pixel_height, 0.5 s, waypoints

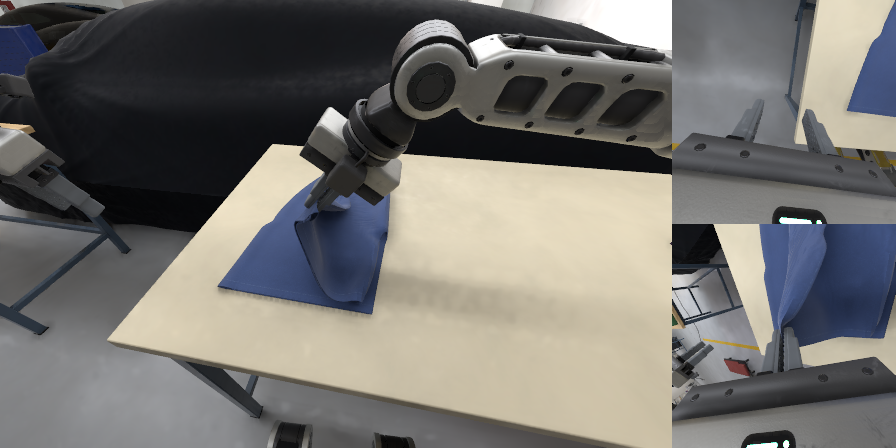R -30 215 280, -52 83 21, 82 55 -15, 3. L -397 223 284, 7 97 25, 97 0 -26, 53. Base. Head 6 43. Camera 574, 0 68 73, 100 0 0

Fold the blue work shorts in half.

R280226316490496475497 L075203351 B500500500
